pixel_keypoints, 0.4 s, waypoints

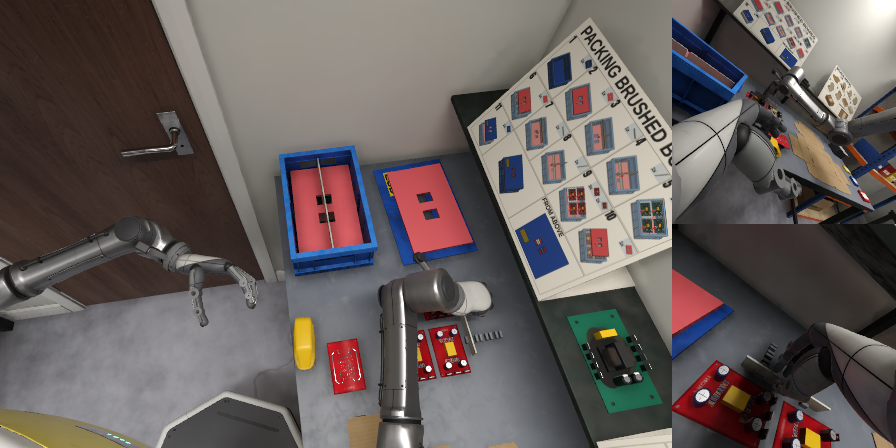R 294 189 953, 6 47 88, 99 -17 2, 11, tips 16 37 135, 26 64 136, 7 64 135, -11 43 71. L -222 175 830, 37 89 -25, -92 33 -19, 81, tips 11 -2 134, 24 -100 135, 6 -99 135, -11 -100 132. Base. Camera 1766, 0 -48 -88

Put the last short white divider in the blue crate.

R635595506620622505628620505t502509500i500492500m500491500r500500500 L373546500365642499415612500t500500500i500500500m500500500r500500500 B500500500
